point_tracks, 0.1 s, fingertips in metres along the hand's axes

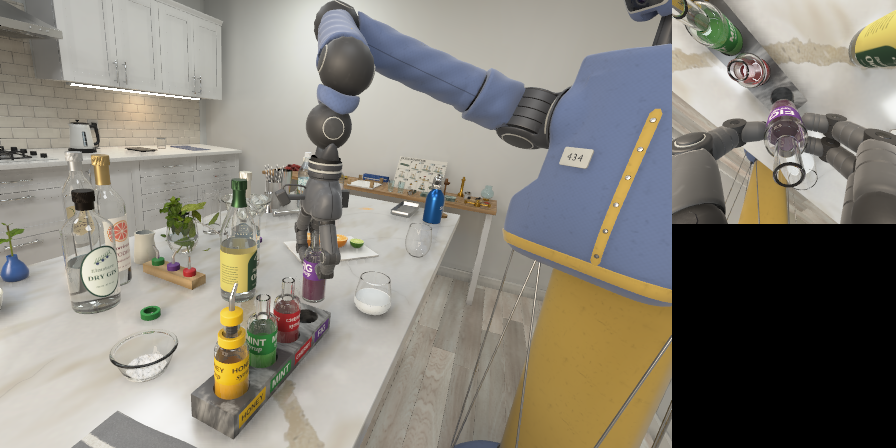R -39 83 656, -10 94 33, -34 -35 88, 36, tips 0 -30 159, 15 29 160, -15 29 160. Base. Camera 423, 9 -95 -29
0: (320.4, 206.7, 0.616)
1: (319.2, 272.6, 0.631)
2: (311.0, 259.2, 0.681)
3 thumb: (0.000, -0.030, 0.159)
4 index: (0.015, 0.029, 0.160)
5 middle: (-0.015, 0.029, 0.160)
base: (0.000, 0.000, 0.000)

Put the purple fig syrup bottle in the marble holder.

0: (320.4, 206.3, 0.616)
1: (318.1, 270.4, 0.638)
2: (312.0, 260.5, 0.674)
3 thumb: (0.000, -0.013, 0.151)
4 index: (0.015, 0.013, 0.153)
5 middle: (-0.015, 0.015, 0.154)
base: (0.000, 0.000, -0.001)
